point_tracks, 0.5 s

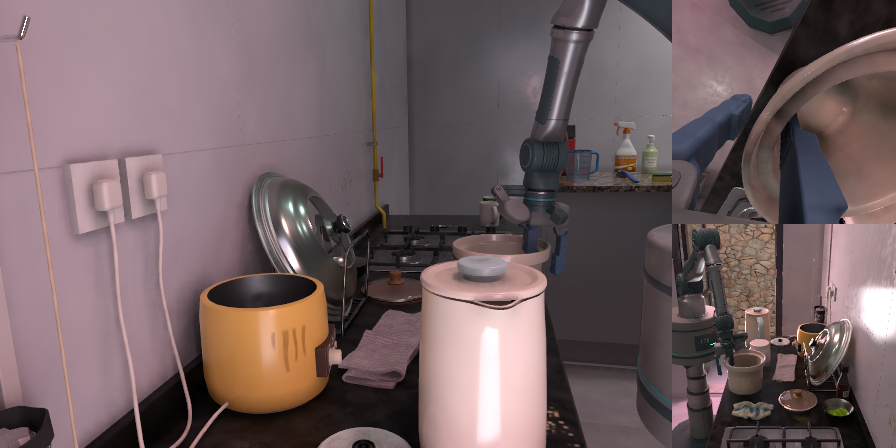R 428 101 1157, -2 98 18, -100 -3 3, 40. Camera 436, -4 -98 -19
0: (536.6, 215.1, 1.134)
1: (545.7, 269.8, 1.156)
2: (517.7, 269.0, 1.158)

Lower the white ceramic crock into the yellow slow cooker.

0: (536.6, 215.0, 1.134)
1: (536.3, 269.5, 1.156)
2: (526.9, 269.2, 1.157)
